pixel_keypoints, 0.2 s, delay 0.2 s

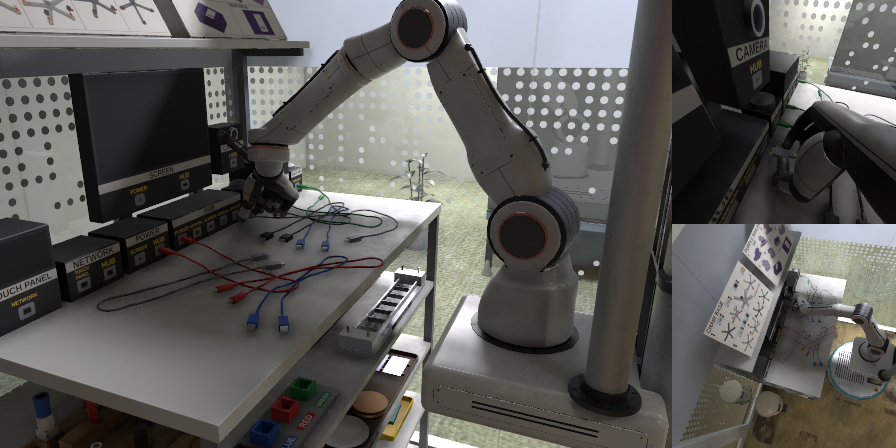R -216 -12 1378, -45 77 45, 40 -28 87, 3, tips 24 50 154, 25 84 156, 9 64 89, -15 61 79, -31 60 72. Base. Camera 415, -1 -95 -30

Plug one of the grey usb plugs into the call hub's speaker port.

R432436502408493504411491500t501504499i501494497m500500500r500501500l501500500 B500500500
